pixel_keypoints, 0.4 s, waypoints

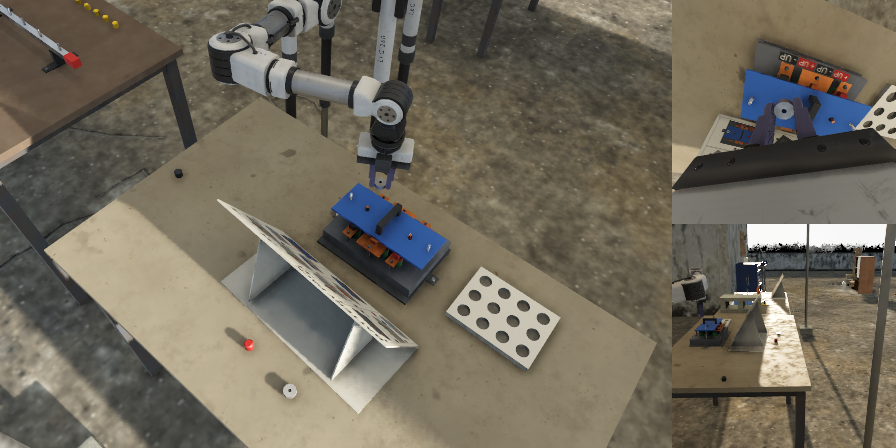R 99 -94 1146, -3 59 80, 99 15 -8, 25. Base. Camera 1839, 3 -58 -81

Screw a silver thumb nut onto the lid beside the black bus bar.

R519386523511441520520443522 B500500500
